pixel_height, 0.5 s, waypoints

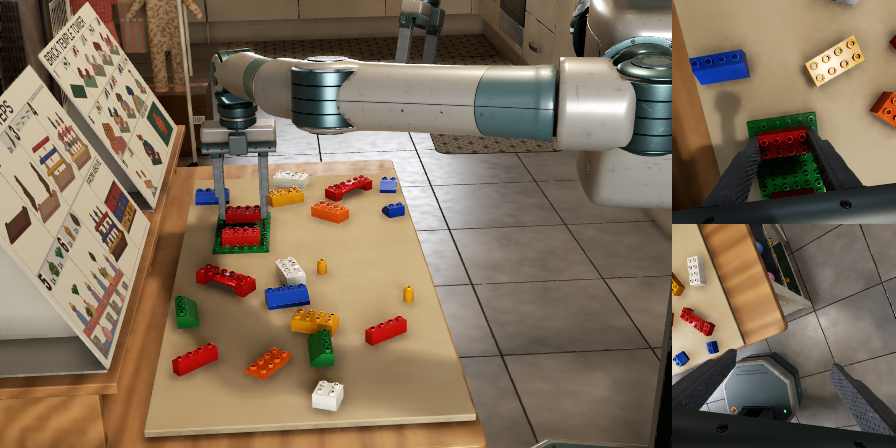R 153 553 1961, -15 95 -27, 45 31 84, 128. L -179 675 1574, 0 100 0, 100 0 4, 62. Base. Camera 711, -1 41 91, 100 2 0

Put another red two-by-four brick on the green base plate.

R389097135494496500500 L243216023500500500485 B500500500
